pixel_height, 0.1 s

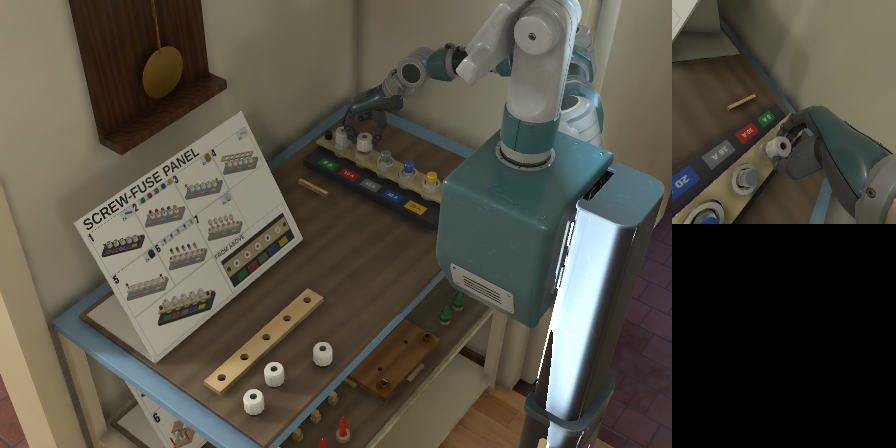R 65 1204 1613, 0 100 0, -95 0 31, 27, tips 15 27 124, 24 69 125, 6 68 125, -10 43 55, -22 42 51. Base. Camera 1309, 0 67 74, 100 0 0

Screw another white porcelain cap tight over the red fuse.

R365138103500528500485t502517495i498489498m501493497r500500500l501499501
